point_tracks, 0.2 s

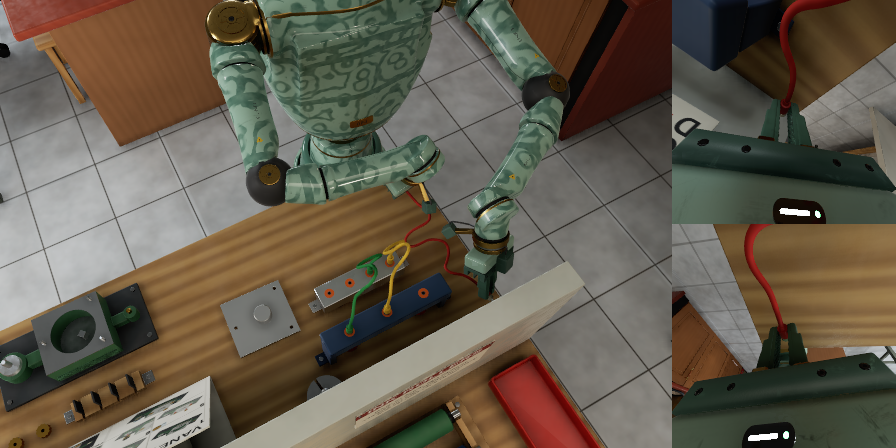R 153 -87 1289, -5 18 98, -82 55 -14, 12. L 314 137 1175, 10 80 59, 68 -49 55, 12. Base. Camera 1185, -2 -46 -89
0: (411.2, 170.5, 1.171)
1: (407.4, 181.2, 1.291)
2: (396.2, 188.8, 1.286)
10: (489.0, 244.2, 1.104)
11: (489.5, 284.7, 1.184)
12: (481.4, 293.2, 1.167)
base: (0.000, 0.000, 0.000)

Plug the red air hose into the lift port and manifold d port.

0: (404.2, 169.9, 1.154)
1: (403.1, 185.8, 1.271)
2: (396.2, 191.0, 1.269)
10: (489.3, 238.6, 1.088)
11: (483.3, 281.0, 1.167)
12: (479.4, 286.6, 1.155)
